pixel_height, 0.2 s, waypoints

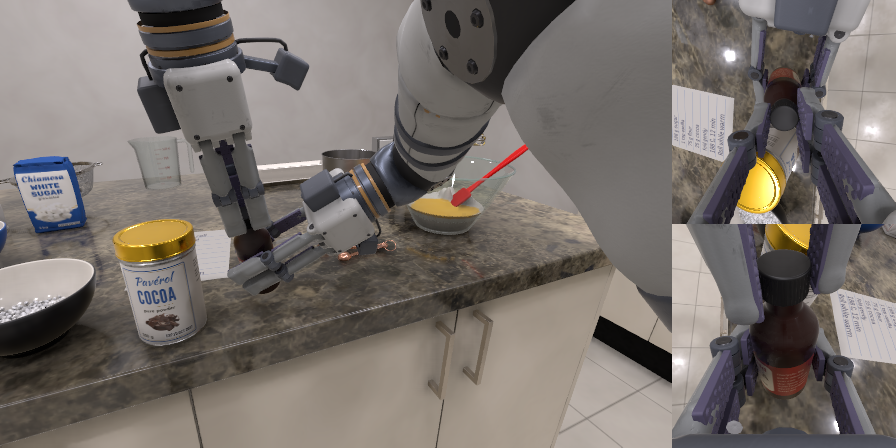R -101 188 359, -85 52 -4, -23 -32 92, 38. L -98 112 333, 6 94 34, 38 29 -88, 22. Camera 274, 0 37 93, 100 0 0

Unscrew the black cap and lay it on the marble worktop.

R251259086500500501484 L242206162500500500478
